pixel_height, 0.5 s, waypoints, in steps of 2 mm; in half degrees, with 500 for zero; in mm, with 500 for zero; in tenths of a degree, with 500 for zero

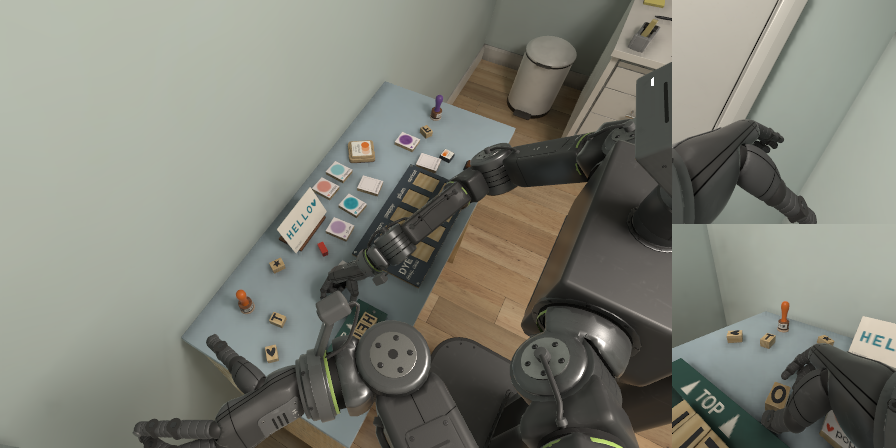R -27 948 397, -19 82 -54, -94 0 33, 29, tips 13 10 104, 13 68 105, 5 37 62, -9 34 55, -18 33 50. L -159 434 101, -89 23 38, 43 20 88, 81, tips 13 10 103, 18 -89 104, 3 -89 105, -11 -90 102, -24 -88 86. Base. Camera 1828, -3 84 54, 100 3 0

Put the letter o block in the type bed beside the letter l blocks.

R335304435500499500501t500501500m500500500r500500500l500500500 L183384697500500500500 B500500500
